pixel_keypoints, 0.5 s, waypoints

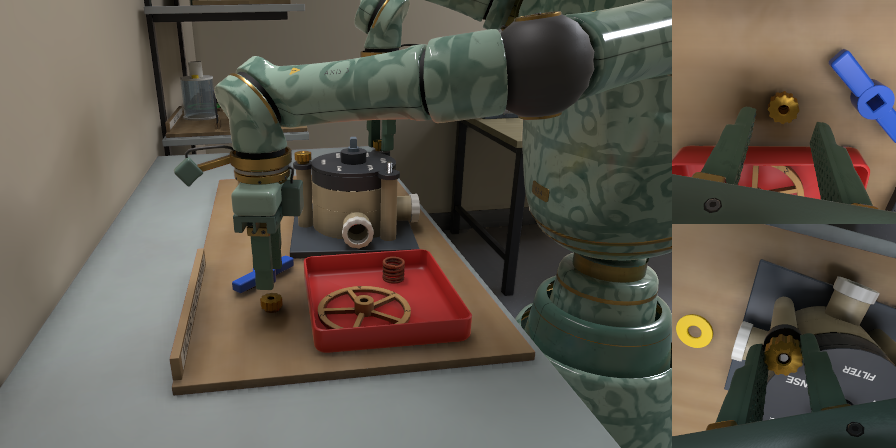R 78 -143 944, 2 93 38, 55 30 -78, 27. L -83 56 675, 2 92 39, 9 -39 92, 44. Base. Camera 372, -2 -93 -37

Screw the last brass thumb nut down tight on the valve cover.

R544270501545375490541379511 L426429500
